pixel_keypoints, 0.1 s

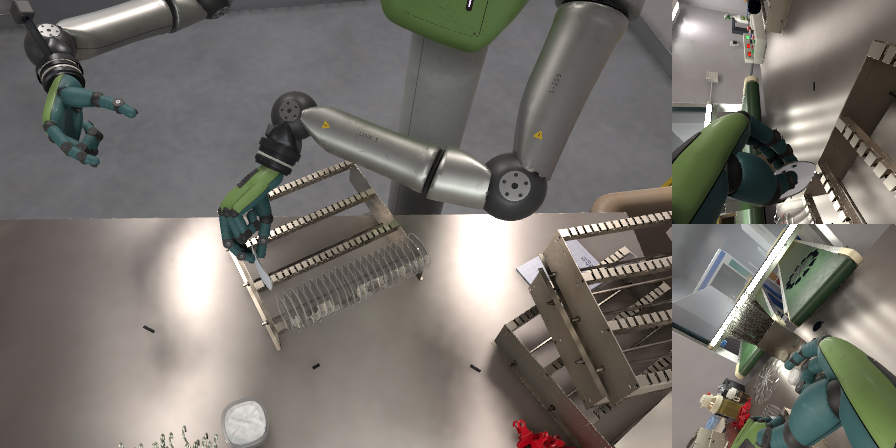R -324 -127 753, 91 38 -18, -42 82 -38, 52, tips 15 1 124, 15 92 125, 6 44 74, -10 40 66, -21 39 59. L -129 44 834, 18 95 26, 94 -24 25, 1, tips 15 -38 124, 23 -54 125, 6 -55 125, -10 -43 56, -22 -42 51. Camera 840, 0 -57 -82

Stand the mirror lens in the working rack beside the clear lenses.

R207324500290337501258397499t500500500m500500499r500500500l500500500 L401434505424541504413545505t502481493i498509497m500510495r500500500l501501500
